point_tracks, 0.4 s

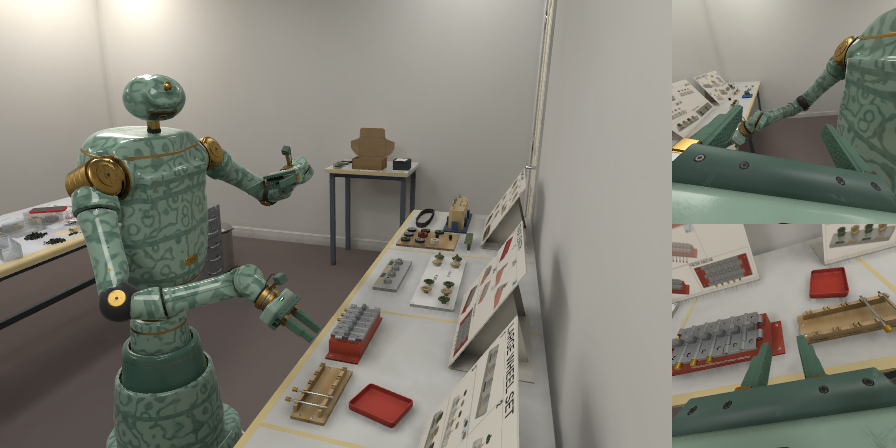R -58 263 1206, 81 58 -12, -33 27 -90, 36. L -207 -110 1473, -42 33 -85, -87 13 48, 110. Base. Camera 1469, -1 -96 -28
0: (272.1, 301.7, 1.220)
1: (315.3, 325.8, 1.231)
2: (306.7, 336.5, 1.180)
10: (285.8, 176.2, 1.575)
11: (248.5, 189.7, 1.504)
12: (283.6, 182.5, 1.442)
base: (0.000, 0.000, 0.000)

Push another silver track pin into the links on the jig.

0: (254.0, 325.8, 1.120)
1: (301.1, 351.9, 1.131)
2: (291.0, 364.9, 1.080)
10: (285.8, 176.2, 1.575)
11: (248.5, 189.7, 1.504)
12: (283.5, 182.5, 1.442)
